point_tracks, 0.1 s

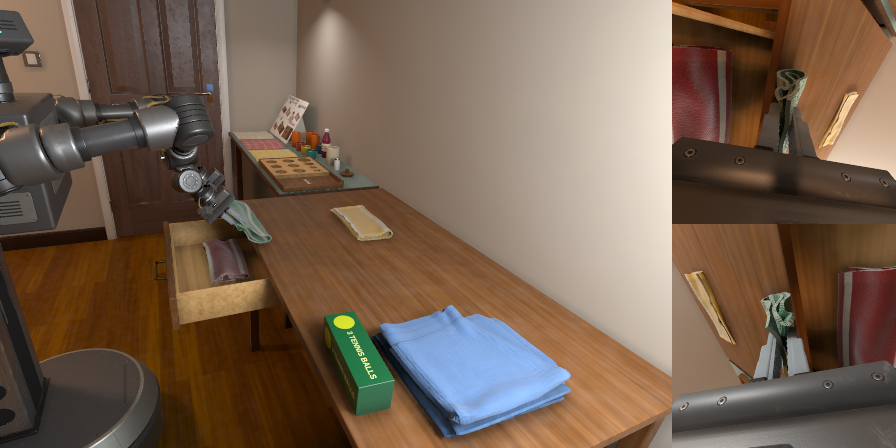R -308 -5 1251, 60 57 56, -70 72 1, 9. L -387 -83 1415, 59 58 56, 70 -71 -1, 12. Base. Camera 1353, 6 -91 -41
0: (209.2, 198.7, 1.184)
1: (241.6, 218.2, 1.251)
2: (235.2, 224.8, 1.251)
10: (202.0, 178.8, 1.348)
11: (231.1, 196.9, 1.415)
12: (224.9, 203.2, 1.415)
base: (0.000, 0.000, 0.000)

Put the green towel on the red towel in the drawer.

0: (206.6, 194.6, 1.174)
1: (237.0, 217.4, 1.241)
2: (230.4, 223.2, 1.240)
10: (199.6, 175.1, 1.338)
11: (226.9, 196.0, 1.406)
12: (220.6, 201.5, 1.405)
base: (0.000, 0.000, 0.001)
